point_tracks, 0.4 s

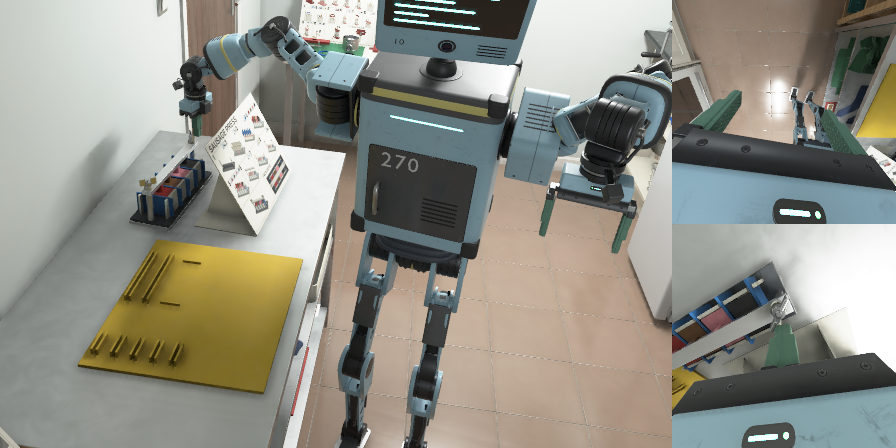R -440 -292 2196, -7 83 56, 44 -48 76, 0. L 418 21 1186, -7 84 54, -94 -23 24, 110. Base. Camera 1130, 7 -84 -54
0: (194.6, 95.9, 2.129)
1: (194.5, 132.3, 2.189)
2: (198.2, 129.9, 2.204)
10: (598.0, 173.8, 1.121)
11: (540.3, 226.4, 1.201)
12: (618.2, 244.5, 1.170)
base: (0.000, 0.000, 0.000)

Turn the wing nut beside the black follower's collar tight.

0: (182.7, 95.9, 2.125)
1: (182.9, 132.4, 2.183)
2: (186.8, 130.1, 2.198)
10: (597.6, 174.1, 1.121)
11: (539.9, 226.7, 1.201)
12: (617.8, 244.8, 1.170)
